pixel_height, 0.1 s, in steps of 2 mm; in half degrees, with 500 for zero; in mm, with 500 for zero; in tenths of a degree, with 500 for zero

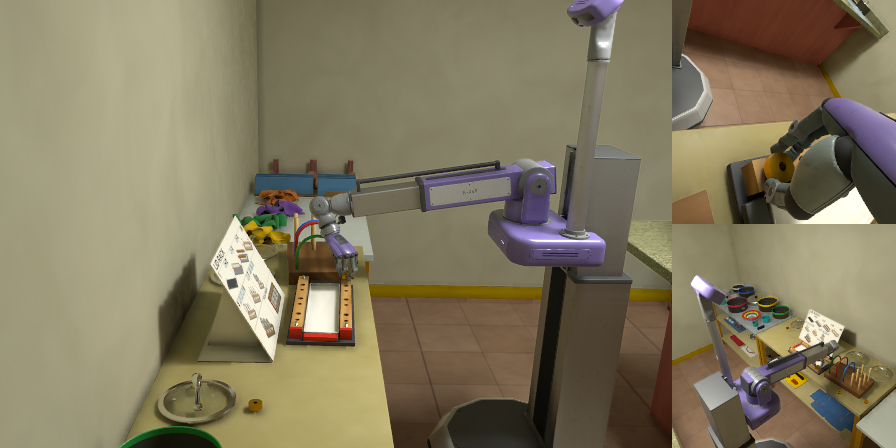R 50 757 1916, 0 100 1, 69 0 -72, 24, tips 14 27 122, 25 65 123, 6 67 122, -8 30 74, -17 31 66. Base. Camera 1659, 1 29 96, 100 -2 0

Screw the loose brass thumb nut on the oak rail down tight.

R345273451500558500485t502512496i498491498m500496499r500499496l501499496 B500500500
